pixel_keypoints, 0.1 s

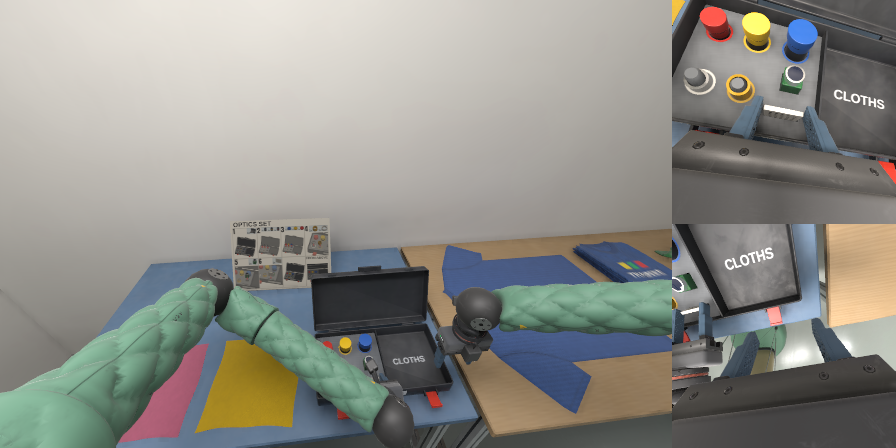R 303 354 648, 0 83 55, 99 -6 9, 70. L 102 452 725, -7 20 98, 99 -6 9, 54. Base. Camera 837, 0 -83 -55

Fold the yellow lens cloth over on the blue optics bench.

R628661500598704500631699500 L544759489546727491521731491 B500500500
